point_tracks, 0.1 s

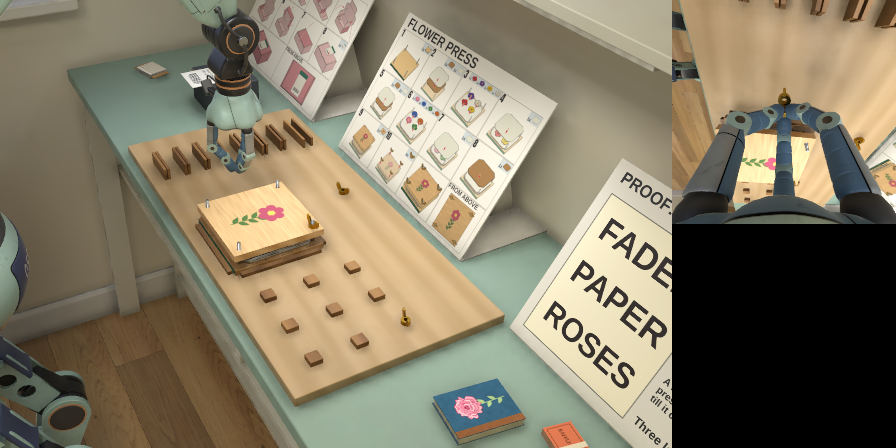R -176 -107 1405, -3 80 60, 99 -5 12, 0, tips 0 -8 147, 8 5 147, -6 4 146. Base. Camera 1632, 3 -81 -59
0: (233.2, 103.1, 1.333)
1: (230.4, 163.2, 1.404)
2: (241.8, 162.7, 1.406)
3: (0.000, -0.008, 0.147)
4: (0.008, 0.005, 0.147)
5: (-0.006, 0.004, 0.146)
base: (0.000, 0.000, 0.000)

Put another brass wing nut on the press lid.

0: (230.6, 95.6, 1.318)
1: (228.3, 158.2, 1.385)
2: (238.3, 155.1, 1.395)
3: (0.000, -0.002, 0.144)
4: (0.001, -0.001, 0.143)
5: (-0.003, 0.002, 0.144)
